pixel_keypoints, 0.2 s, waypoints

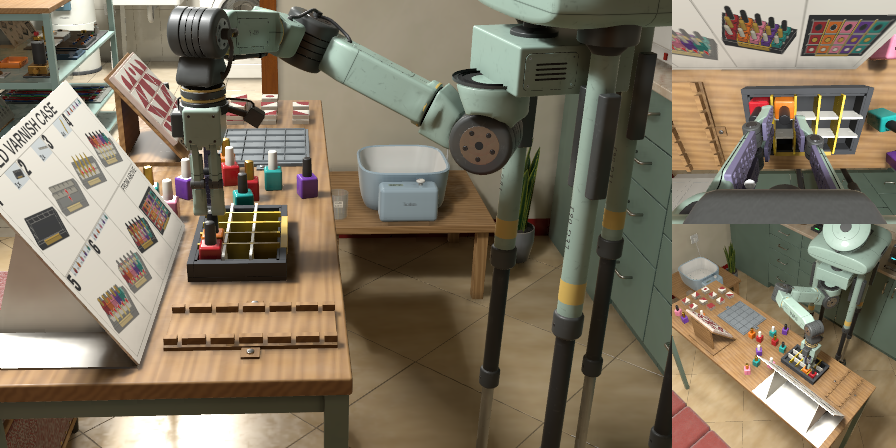R -187 -38 1224, 0 92 40, -3 -40 91, 27. Base. Camera 562, 1 -92 -40

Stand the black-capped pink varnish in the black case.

R368326493372451494375435494 B500500500
